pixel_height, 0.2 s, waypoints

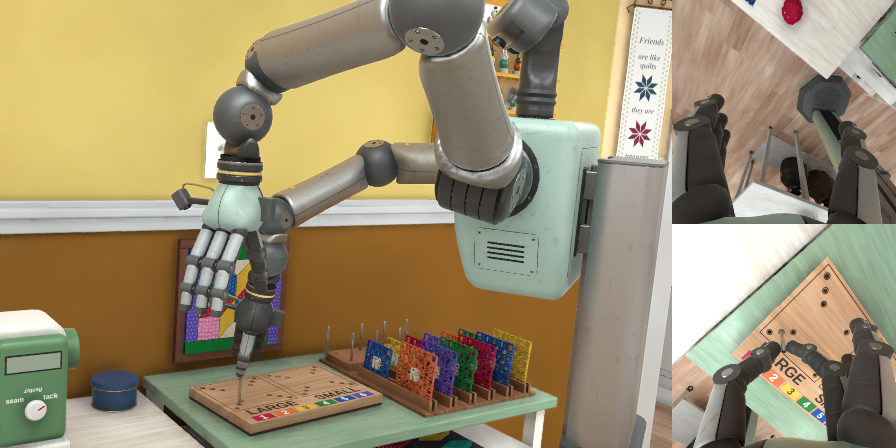R -149 527 1585, -17 98 7, -1 -7 100, 6, tips 0 -13 145, 23 80 145, 0 10 147, -23 78 145. L -119 253 1069, 0 100 0, 41 0 91, 126, tips 0 76 145, 23 -74 147, 0 -74 147, -23 -74 147. Base. Camera 635, 1 14 99, 100 -8 0

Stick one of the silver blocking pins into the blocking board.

R242359120489498499508t500496500i500502499m500503500r500502499 L233290382500500500500 B500500500
